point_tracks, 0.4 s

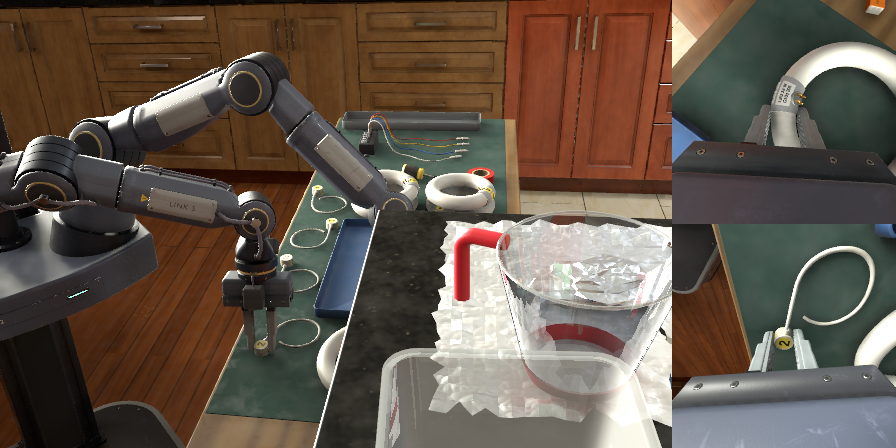R -126 200 1308, 3 96 28, 99 0 -11, 24. L 150 197 1278, 26 96 -7, -93 23 -29, 33. Camera 824, -6 -87 -49
0: (256.4, 274.5, 1.274)
1: (247.9, 340.7, 1.311)
2: (273.4, 341.2, 1.306)
10: (406.2, 272.2, 1.286)
11: (411.1, 346.7, 1.271)
12: (439.8, 337.8, 1.286)

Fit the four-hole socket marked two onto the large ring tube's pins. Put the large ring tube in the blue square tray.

0: (254.2, 260.0, 1.261)
1: (252.6, 327.4, 1.296)
2: (264.4, 327.7, 1.294)
10: (404.3, 263.7, 1.281)
11: (418.4, 335.7, 1.270)
12: (429.3, 332.3, 1.276)
